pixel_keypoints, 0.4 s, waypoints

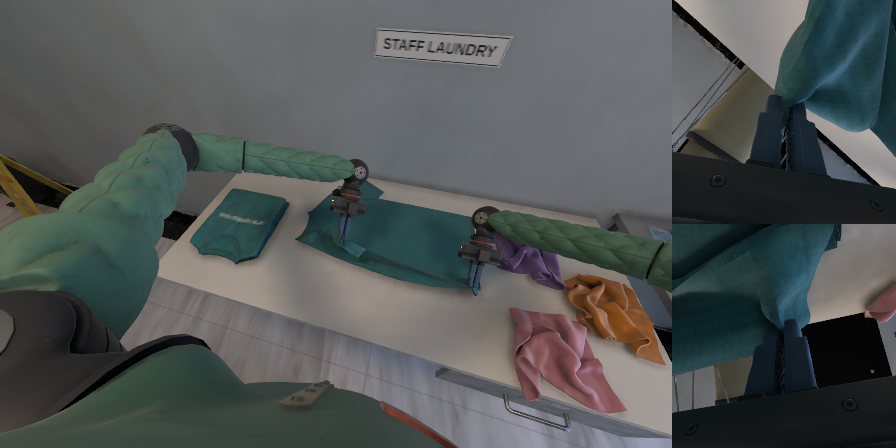R 439 190 780, -21 98 4, 96 21 -19, 4. L 21 36 813, -20 97 13, 92 14 36, 6. Base. Head 16 49. Camera 1587, 0 -65 -76

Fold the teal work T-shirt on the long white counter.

R643543473631596482635598484 L508481458506535470496534465 B500500500
